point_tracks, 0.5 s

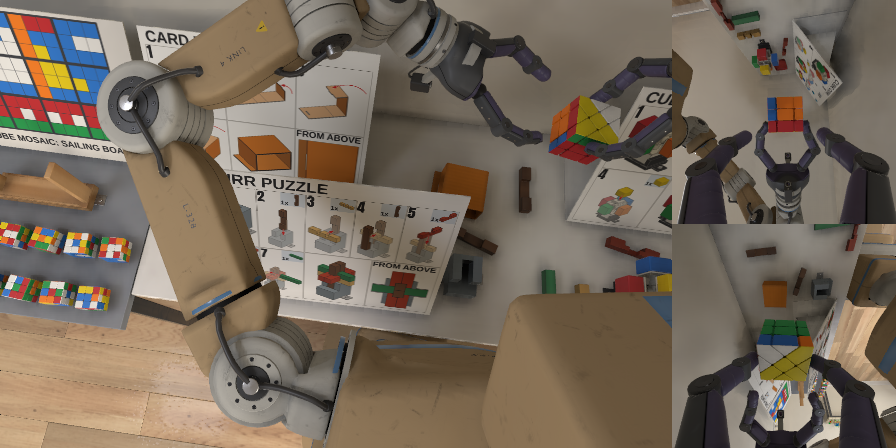R 330 -128 554, -42 17 89, -25 92 -29, 54, tips 0 -36 146, 0 35 147. L 248 -150 549, 87 35 35, 25 -92 29, 75, tips 0 46 146, 0 -45 147. Base. Camera 1691, 1 -30 -95
0: (712.0, 75.9, 0.447)
1: (601.3, 95.7, 0.565)
2: (596.7, 146.6, 0.543)
3: (0.000, -0.036, 0.146)
4: (0.000, 0.035, 0.147)
10: (459.9, 55.9, 0.507)
11: (539.4, 70.7, 0.563)
12: (530.2, 135.5, 0.535)
13: (0.000, 0.046, 0.146)
14: (0.000, -0.045, 0.147)
base: (0.000, 0.000, 0.000)

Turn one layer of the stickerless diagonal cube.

0: (711.8, 76.1, 0.447)
1: (600.5, 100.5, 0.563)
2: (596.8, 141.0, 0.546)
3: (0.000, -0.034, 0.146)
4: (0.000, 0.033, 0.147)
10: (460.4, 56.0, 0.507)
11: (539.9, 70.7, 0.563)
12: (530.7, 135.6, 0.535)
13: (0.000, 0.047, 0.146)
14: (0.000, -0.046, 0.147)
